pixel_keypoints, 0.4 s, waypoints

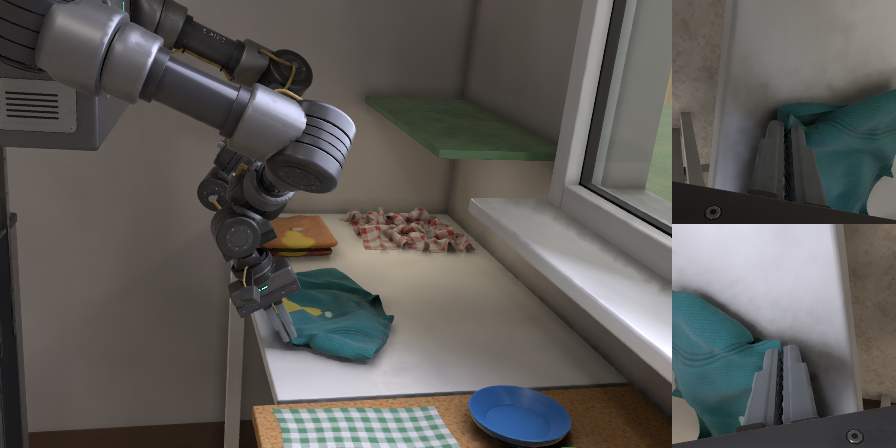R -83 186 1335, 38 84 39, -90 43 -5, 2. L -140 104 1564, 39 84 39, 90 -44 5, 4. Base. Camera 1386, 8 -94 -32

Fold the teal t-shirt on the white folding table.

R421571498461648499440664498 L403498499438566499421579499
